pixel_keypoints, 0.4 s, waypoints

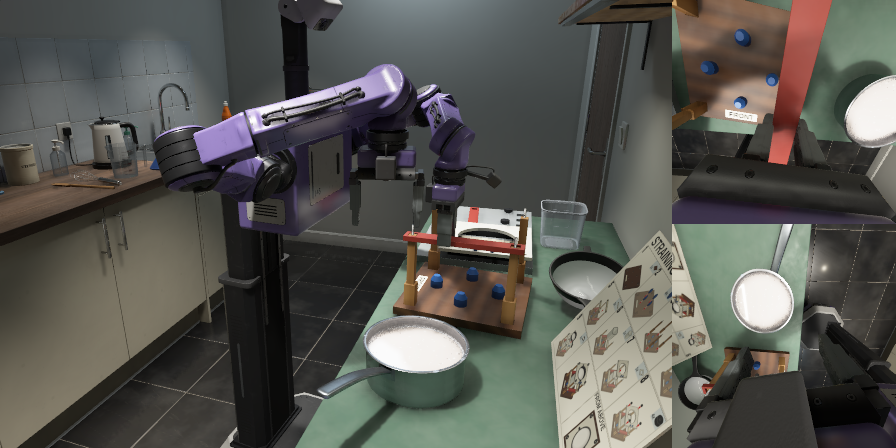R 87 -11 872, 2 95 32, -99 -3 14, 94. L 237 29 1080, 1 95 32, -42 30 -86, 31. Base. Camera 578, -2 -95 -32

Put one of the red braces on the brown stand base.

R550387500 L610476517606556528608551504 B500500500
